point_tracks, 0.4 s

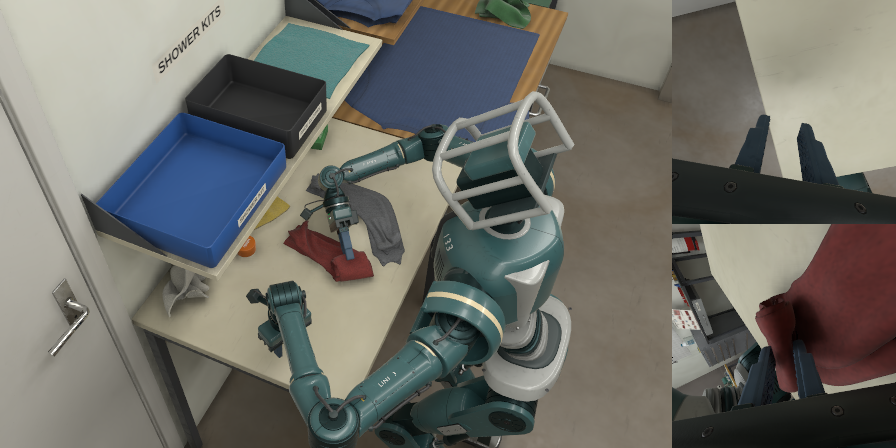R 33 83 1824, 23 97 -9, -15 13 98, 20. L -113 274 1568, -5 61 79, 76 -49 42, 30. Base. Camera 2255, -1 -65 -76
0: (337.1, 210.1, 1.835)
1: (349.0, 254.1, 1.804)
2: (346.4, 255.4, 1.843)
10: (283.9, 318.9, 1.473)
11: (293.4, 339.2, 1.578)
12: (275.6, 351.9, 1.557)
base: (0.000, 0.000, 0.000)

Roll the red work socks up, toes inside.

0: (337.3, 200.7, 1.812)
1: (347.3, 246.7, 1.806)
2: (344.1, 245.0, 1.846)
